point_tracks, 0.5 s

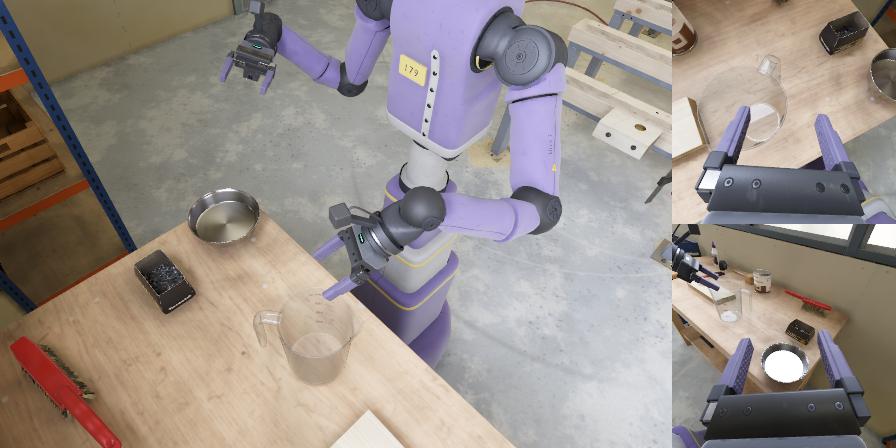R -176 -275 885, -18 81 -57, -95 -28 -10, 68. L -14 75 712, -77 54 33, -21 -71 68, 68. Camera 784, 2 -63 -78
0: (260.0, 43.5, 0.953)
1: (265.5, 87.2, 0.890)
2: (220.9, 72.8, 0.881)
10: (388.7, 229.8, 0.673)
11: (320.4, 250.3, 0.742)
12: (331.5, 294.7, 0.682)

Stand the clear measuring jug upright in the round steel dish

0: (260.4, 43.4, 0.953)
1: (265.9, 87.0, 0.890)
2: (221.3, 72.6, 0.881)
10: (384.7, 231.3, 0.675)
11: (317.5, 252.6, 0.744)
12: (329.0, 296.9, 0.685)
